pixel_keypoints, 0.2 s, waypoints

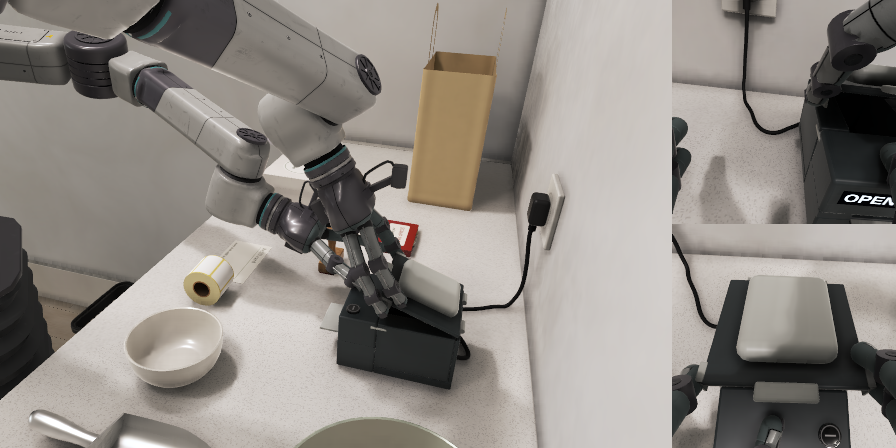R 73 66 633, 50 83 26, -20 40 -90, 105, tips 0 -63 146, 12 54 148, -12 64 147. L 55 54 731, 90 43 -9, -27 38 -89, 126, tips 0 77 145, 12 -74 147, -12 -74 147. Camera 474, 4 -88 -47

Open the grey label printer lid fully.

R509457498559544488551606508t500531500i500485501m500470502 L463510504524600516544528500t500493503
